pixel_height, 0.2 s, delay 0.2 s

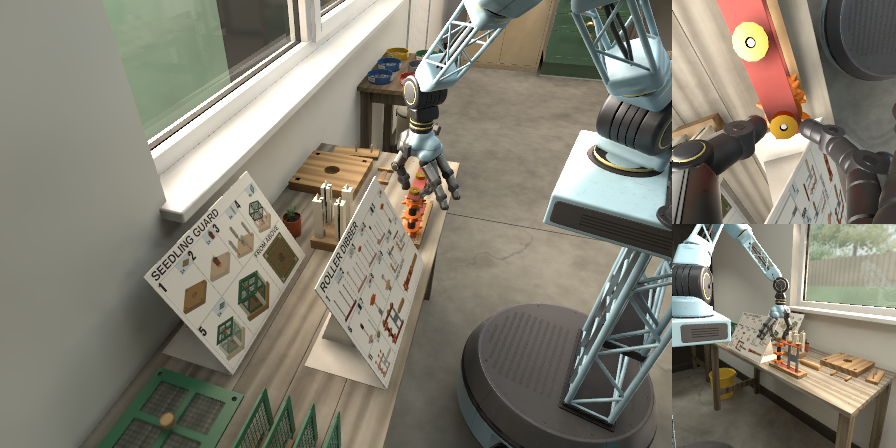R 202 690 1046, 0 100 0, 75 0 -66, 33, tips 0 -29 176, 30 110 168, 0 26 178, -30 110 168. Camera 877, -2 61 79, 100 3 0

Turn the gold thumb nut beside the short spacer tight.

R414185188500454500502t500499500i500513491m500501500r500513491
